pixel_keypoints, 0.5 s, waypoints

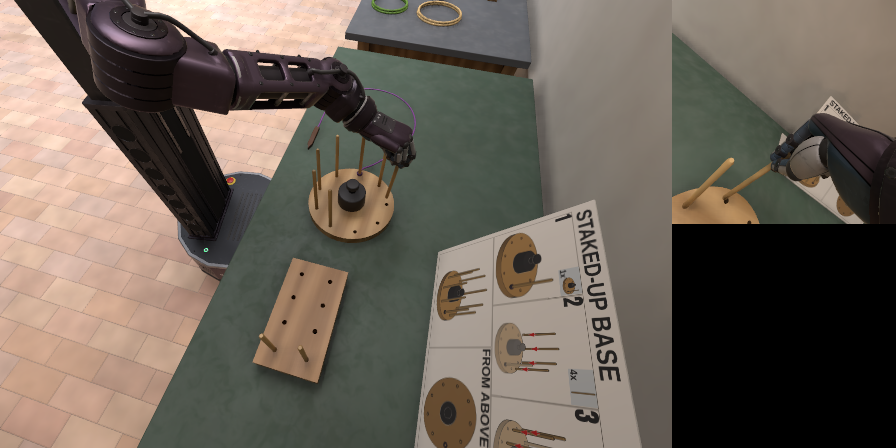R 122 -126 613, 24 56 79, 92 12 -36, 0, tips 13 33 105, 20 41 105, 6 47 106, -8 35 51, -18 34 46. Base. Camera 628, 1 -52 -86

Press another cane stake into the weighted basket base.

R554332502553408503566409500t499506498i500501500m500495498r500500501l500500500 B500500500
